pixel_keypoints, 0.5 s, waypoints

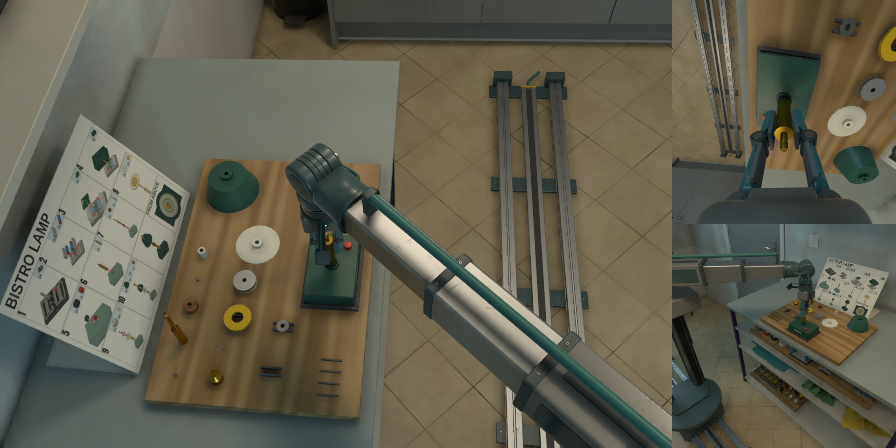R -15 39 1247, 8 53 85, -99 10 3, 20. Base. Camera 1218, -8 -53 -85

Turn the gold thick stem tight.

R485477500495539494488520506 B500500500
